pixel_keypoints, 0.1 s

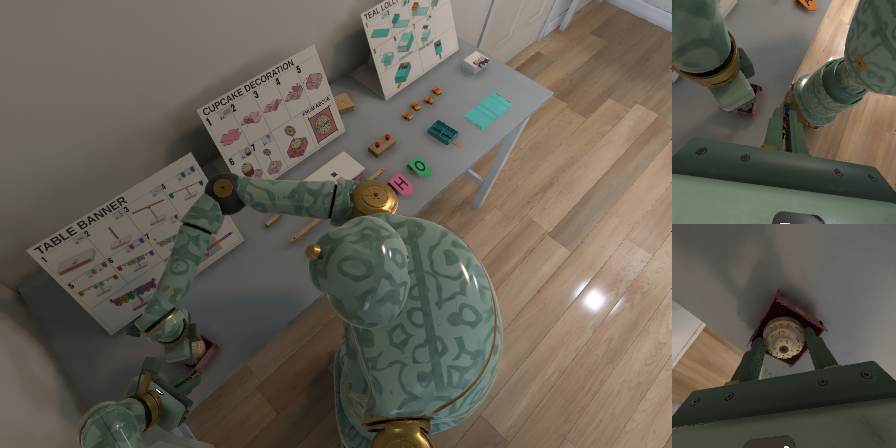R -352 299 1028, 0 52 86, -22 -84 51, 55. L -295 320 870, 32 -4 95, 85 46 -27, 6. Base. Camera 1096, 0 -51 -86

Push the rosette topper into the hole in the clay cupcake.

R339660499356703501354662497 L314770500360735501353726499 B500500500
